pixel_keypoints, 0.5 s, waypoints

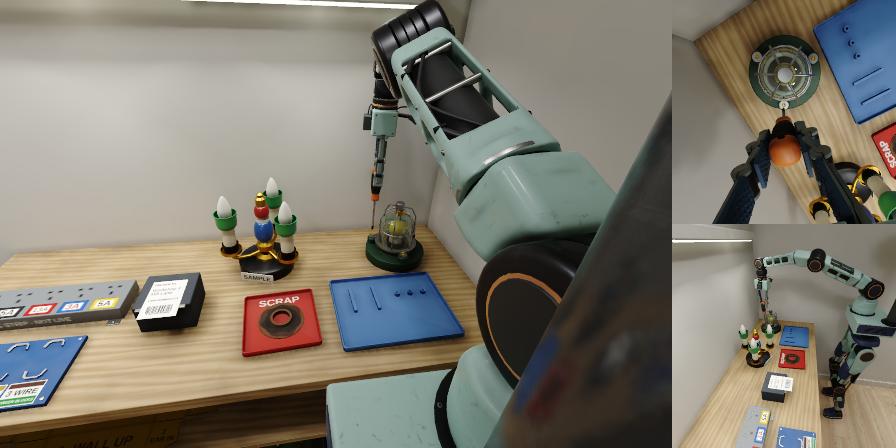R 117 -133 876, -2 86 52, -8 51 -86, 31. Base. Camera 580, 2 -86 -51

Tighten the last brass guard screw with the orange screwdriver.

R543360471536424456541428489 B500500500
